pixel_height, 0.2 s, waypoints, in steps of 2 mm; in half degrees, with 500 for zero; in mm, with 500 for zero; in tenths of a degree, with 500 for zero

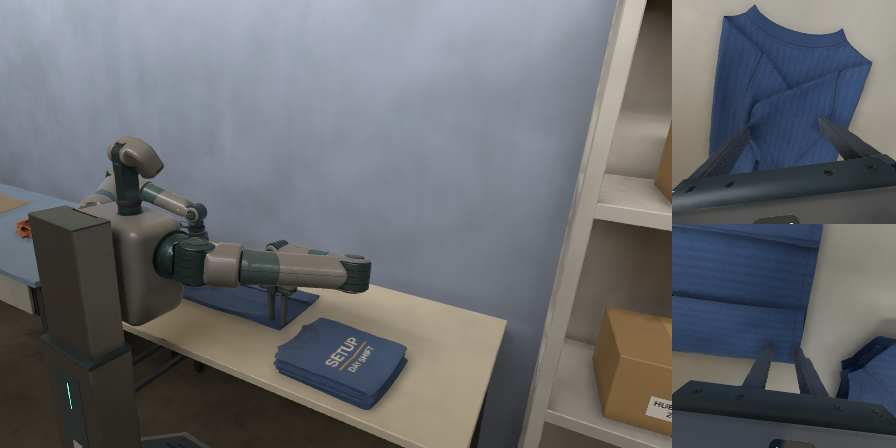R -169 839 1399, 0 100 0, 89 0 -46, 38. L -539 820 1712, 0 100 -3, 9 3 100, 126. Base. Camera 1664, 1 32 95, 100 -5 0

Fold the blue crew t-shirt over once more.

R277318413 L199269429500507500496 B500500500
